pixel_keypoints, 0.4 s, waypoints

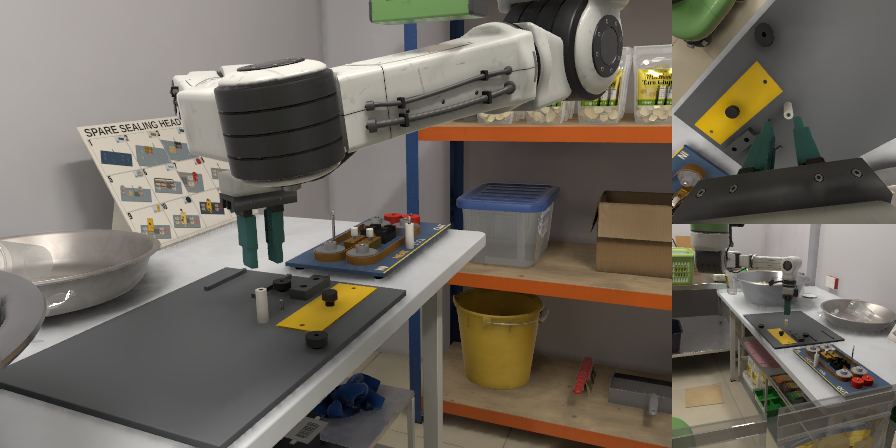R -103 44 891, 4 97 23, -84 16 -52, 28. Base. Camera 348, -4 -97 -23

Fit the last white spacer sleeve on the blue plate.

R417425495439547495407556495 B500500500
